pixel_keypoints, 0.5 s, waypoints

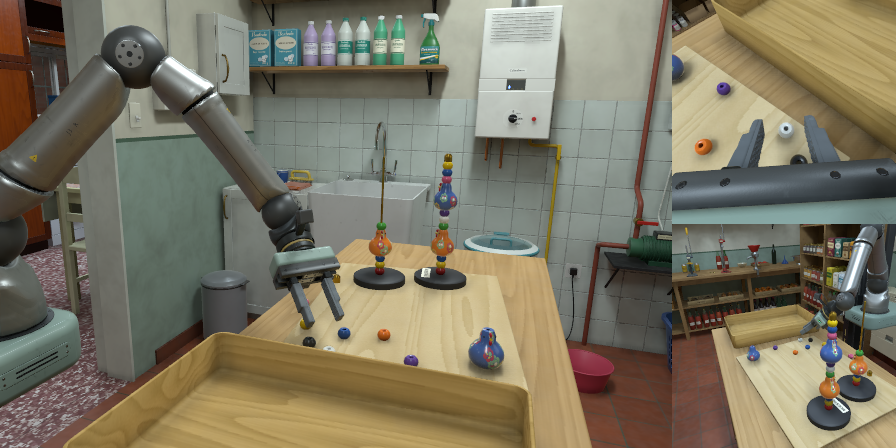R -21 151 809, 36 78 -51, -88 10 -47, 44. Camera 406, 2 -97 -22

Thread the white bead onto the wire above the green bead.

R467591494508676494474688493
